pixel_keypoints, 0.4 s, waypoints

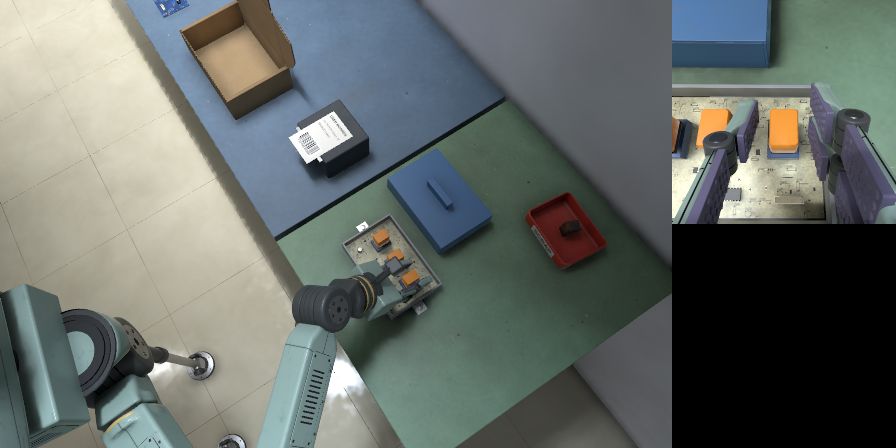R 141 97 944, 66 -12 74, 53 77 -35, 37. Base. Camera 992, -8 -36 -93

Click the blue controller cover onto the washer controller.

R542555462564502476599574455
